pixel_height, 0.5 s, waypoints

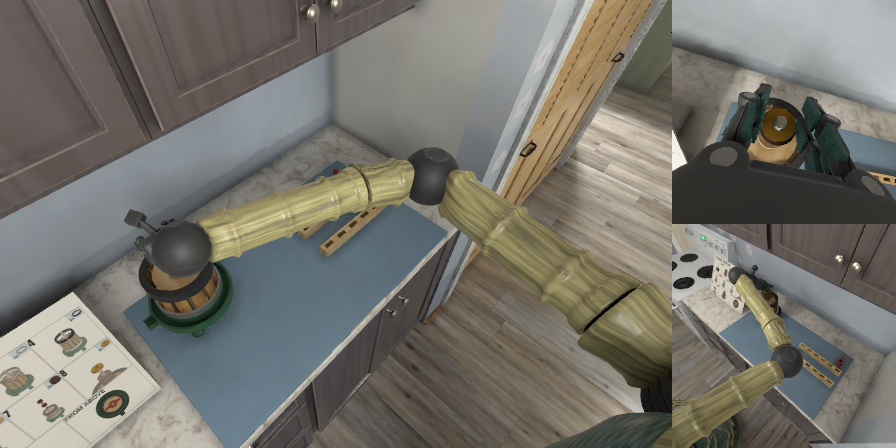R -360 633 467, -54 64 55, 70 -2 71, 43. Base. Camera 923, 0 78 63, 100 0 0

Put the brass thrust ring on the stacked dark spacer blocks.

R158239289499499500514 B500500500
